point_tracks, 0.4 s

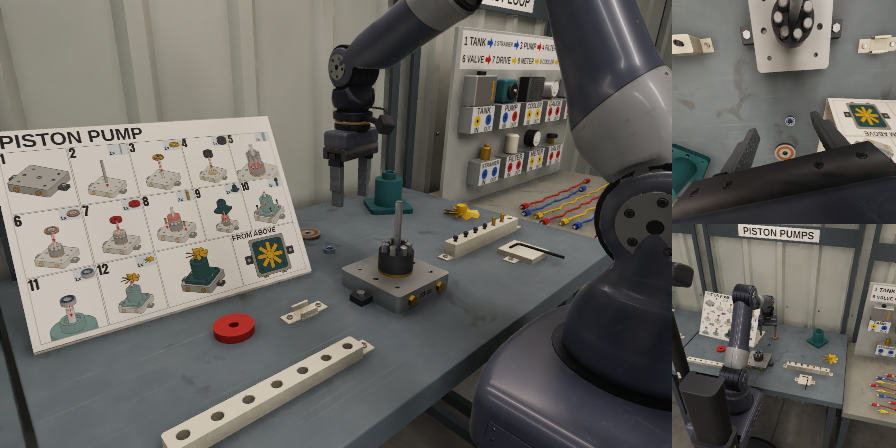R 28 -55 801, -1 94 34, -58 27 -77, 75. Base. Camera 352, 1 -94 -34
0: (351.3, 128.4, 0.761)
1: (363.3, 188.2, 0.838)
2: (335.1, 199.3, 0.765)
base: (0.000, 0.000, 0.000)

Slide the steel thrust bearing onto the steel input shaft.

0: (317.8, 147.7, 0.850)
1: (336.4, 201.2, 0.920)
2: (298.1, 209.7, 0.863)
